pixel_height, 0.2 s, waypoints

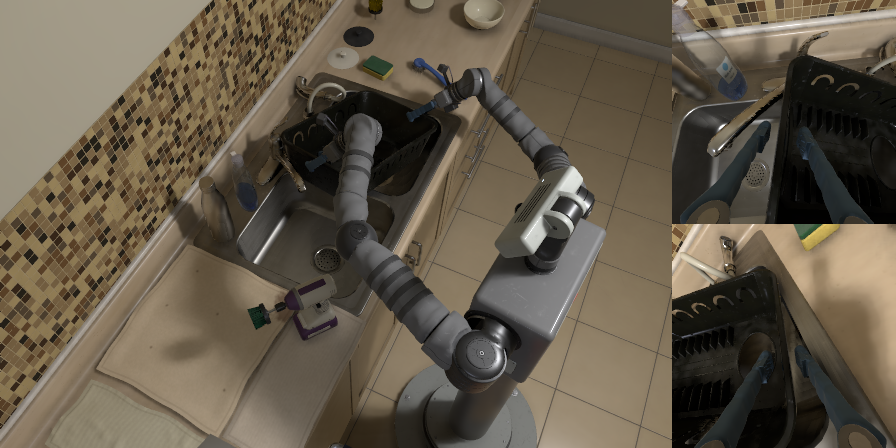R 215 1510 1437, -69 71 14, 59 44 68, 34. L -103 1378 1136, -53 80 28, 63 15 76, 42. Camera 1526, -3 83 55, 100 4 0

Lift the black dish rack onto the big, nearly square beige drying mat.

R414114015500500500501 L316160148500500500500
